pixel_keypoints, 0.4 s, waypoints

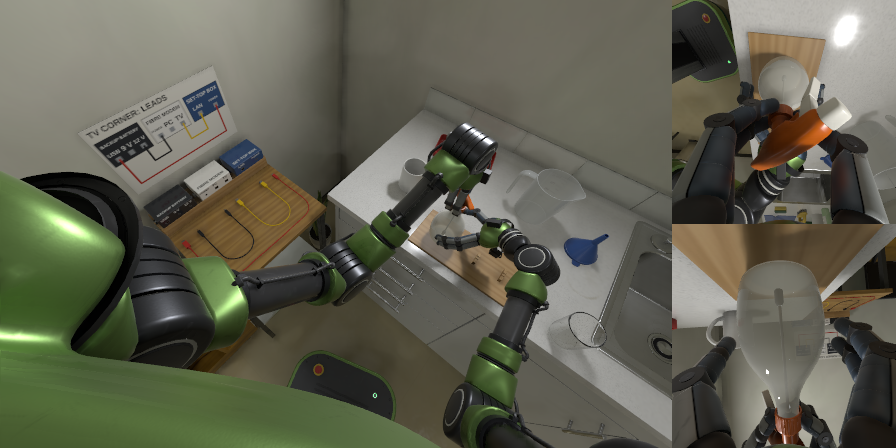R 331 4 800, -69 -18 70, -60 69 -41, 108, tips 0 -64 145, 12 61 146, -12 61 147. L 322 -53 730, 11 60 79, 67 -63 39, 17, tips 0 17 144, 12 -13 145, -12 -21 146. Base. Camera 772, 0 -52 -85

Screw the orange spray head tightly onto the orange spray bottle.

R654520489626480497598522503t500500500i500501500m500501500 L632419497621465496619474502t500477489i500512495m500529485 B500500500
